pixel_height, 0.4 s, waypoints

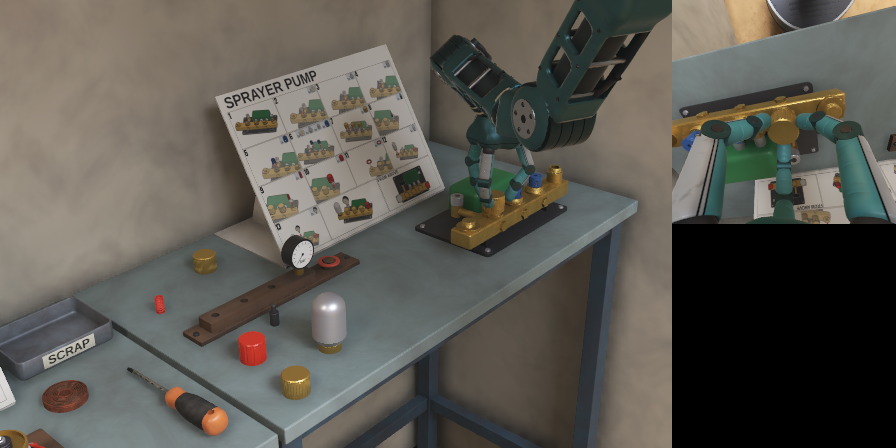R 245 618 1379, 0 100 0, -100 0 -7, 34, tips 0 -26 152, 22 12 152, -22 13 152. Base. Camera 707, -1 44 90, 100 3 0

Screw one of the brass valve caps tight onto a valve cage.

R493193088500419499505t500498500i502502500m498501500 B500500500
